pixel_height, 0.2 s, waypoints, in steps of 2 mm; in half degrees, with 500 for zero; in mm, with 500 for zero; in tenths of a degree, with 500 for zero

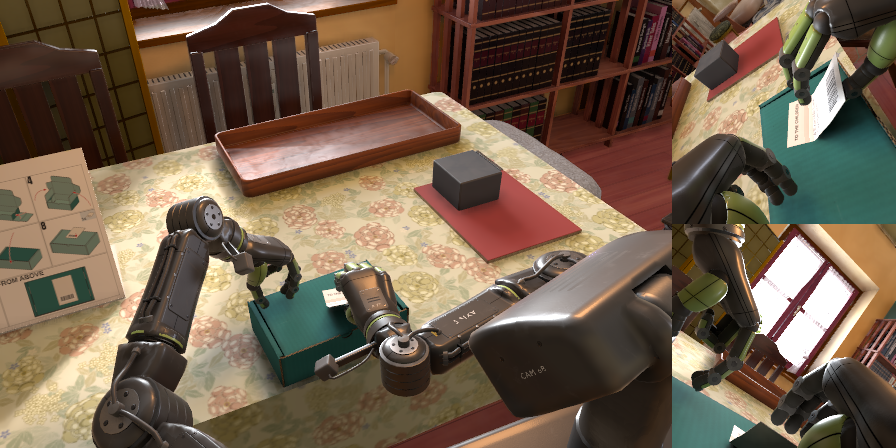R -14 680 738, -22 69 69, -20 -72 66, 22, tips 15 28 125, 21 65 125, 4 65 125, -12 66 122, -28 67 109. L -134 692 760, 0 100 0, -80 0 -60, 30, tips 15 -25 124, 23 -69 125, 6 -69 125, -10 -40 66, -22 -39 60. Base. Camera 1544, -3 58 81, 100 5 0

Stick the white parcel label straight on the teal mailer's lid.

R345296432500500500501t499499500i500500500m500500500r500500500l500500500 L279307417500502500501t500500500i501500500m500500500l500500500
